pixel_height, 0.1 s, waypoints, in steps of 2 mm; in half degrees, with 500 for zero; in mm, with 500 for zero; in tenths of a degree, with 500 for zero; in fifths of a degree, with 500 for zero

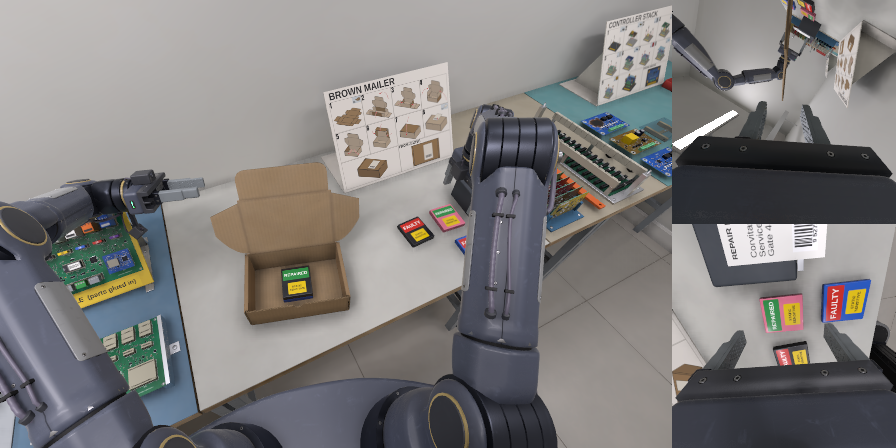R 332 634 595, 0 100 1, 34 1 -94, 104. L -300 495 484, 99 0 16, -15 38 91, 44. Base. Head -10 52. Camera 1544, 0 79 61, 100 0 0

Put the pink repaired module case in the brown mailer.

R448212415499499500500 L195187524499500500500 B500500500 E499500
